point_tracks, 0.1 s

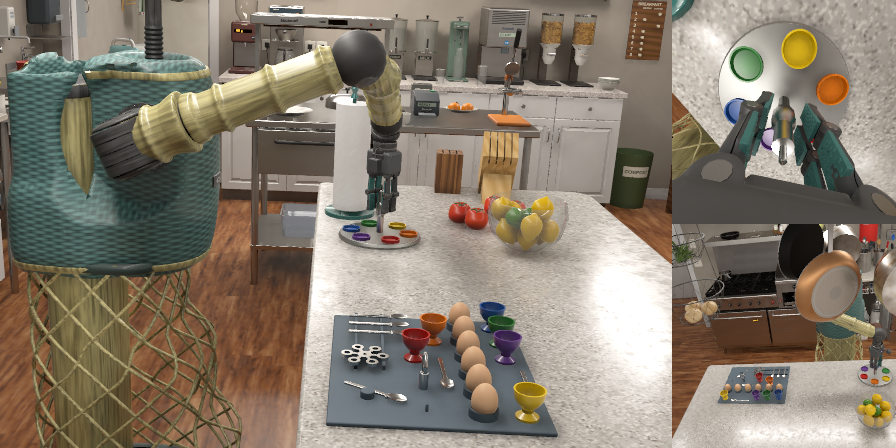R 122 -53 2249, -5 96 28, 73 22 -64, 36. Base. Camera 665, 4 -96 -28
0: (383.2, 159.5, 2.216)
1: (372.4, 201.2, 2.267)
2: (388.5, 205.5, 2.231)
base: (0.000, 0.000, 0.000)

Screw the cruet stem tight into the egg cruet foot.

0: (383.2, 159.8, 2.216)
1: (370.3, 202.4, 2.257)
2: (390.7, 204.8, 2.242)
